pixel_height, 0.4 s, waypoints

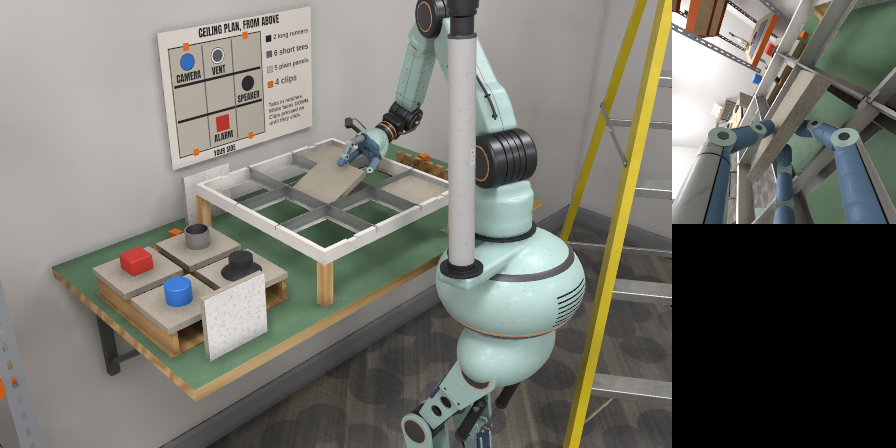R 23 724 1679, -67 36 -65, 25 93 25, 26, tips 0 -21 147, 18 12 146, -18 11 146. Base. Camera 891, 0 47 88, 100 0 0

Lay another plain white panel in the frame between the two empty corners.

R344167167500500500516t500493500i508503500m492503500 B500500500
